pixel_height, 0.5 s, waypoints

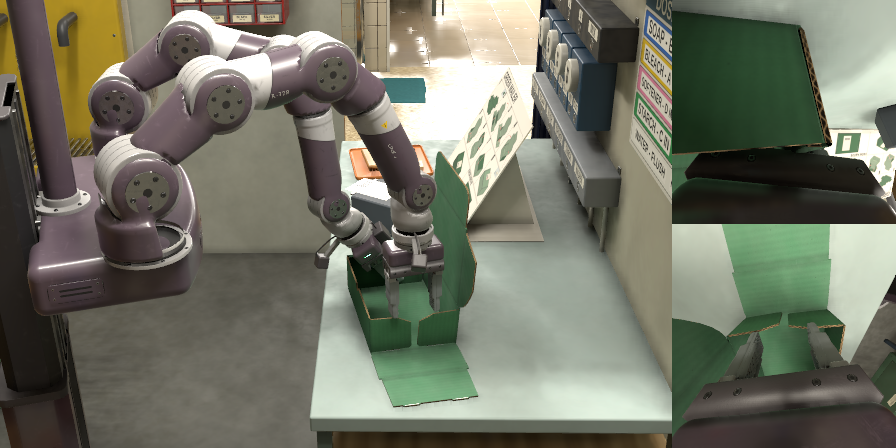R 110 821 1334, 2 100 0, -97 2 -23, 63. L 86 881 1560, 54 80 25, -15 -20 97, 30. Base. Camera 909, -1 44 90, 100 3 0

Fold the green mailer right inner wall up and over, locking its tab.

R414303112504528497437 L391274019500499498500 B500500500
